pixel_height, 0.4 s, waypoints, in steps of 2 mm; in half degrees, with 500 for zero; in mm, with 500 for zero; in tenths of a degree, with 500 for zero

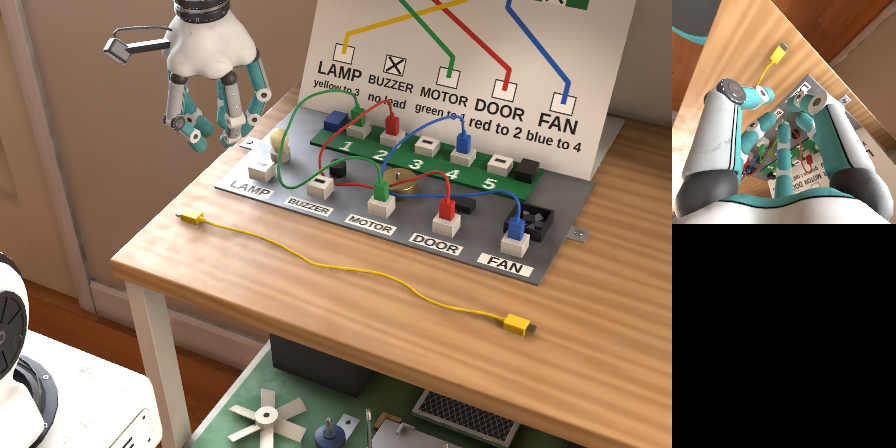R -162 645 1000, 1 100 0, 66 0 75, 37, tips 0 -32 146, 17 -5 147, 14 19 147, -14 19 147, -18 -6 146. Base. Camera 1583, -3 62 78, 100 4 0

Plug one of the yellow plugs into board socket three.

R199144463500584500501i500500500m500500500r500500501l500500500 B500500500
